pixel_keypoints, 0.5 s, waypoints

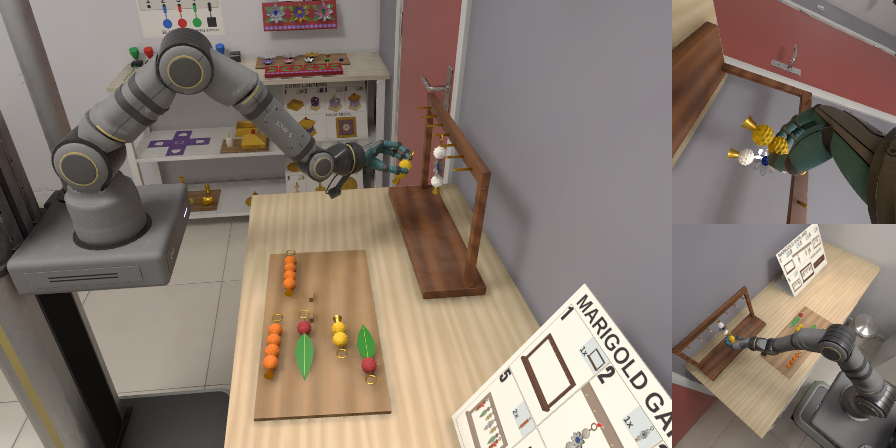R 152 -131 1127, 92 36 12, 22 -77 60, 20, tips 12 24 104, 18 57 105, 3 56 104. Base. Camera 703, -2 -84 -55

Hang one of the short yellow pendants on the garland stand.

R525377523580380517577372513t501512496i499490498m500498499 B500500500
